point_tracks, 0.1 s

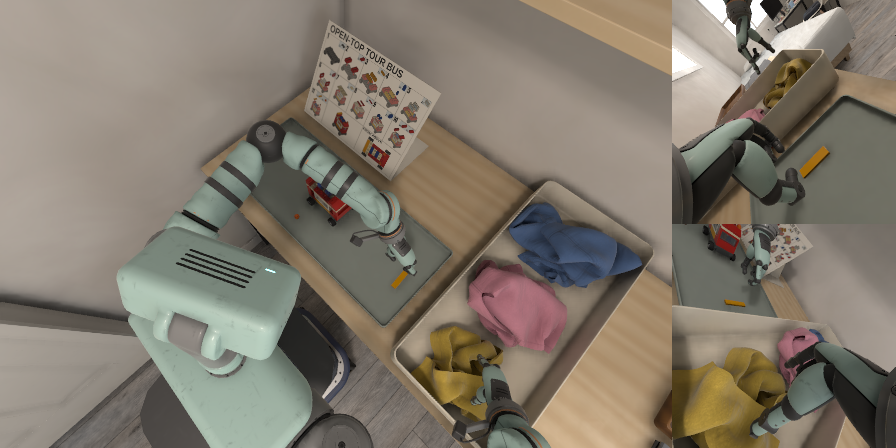R 303 331 674, 4 39 92, 30 -88 36, 53, tips 13 -5 105, 13 84 105, 5 36 62. L 166 106 829, 5 40 91, -72 -62 31, 15, tips 14 -20 91, 14 -59 92, 5 -36 62. Base. Camera 897, -4 -39 -92
0: (501.8, 382.2, 0.564)
1: (474.3, 396.4, 0.661)
2: (479.1, 360.1, 0.687)
3: (0.013, -0.005, 0.105)
4: (0.013, 0.084, 0.105)
5: (0.005, 0.036, 0.062)
10: (405.2, 248.5, 0.720)
11: (393.1, 259.2, 0.835)
12: (403.5, 267.9, 0.824)
13: (0.014, -0.020, 0.091)
14: (0.014, -0.059, 0.092)
15: (0.005, -0.036, 0.062)
base: (0.000, 0.000, 0.000)

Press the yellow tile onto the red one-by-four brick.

0: (501.6, 382.0, 0.564)
1: (474.2, 396.1, 0.662)
2: (478.9, 360.1, 0.688)
4: (0.013, 0.084, 0.106)
10: (407.9, 259.8, 0.746)
11: (396.3, 268.8, 0.861)
12: (406.4, 277.3, 0.850)
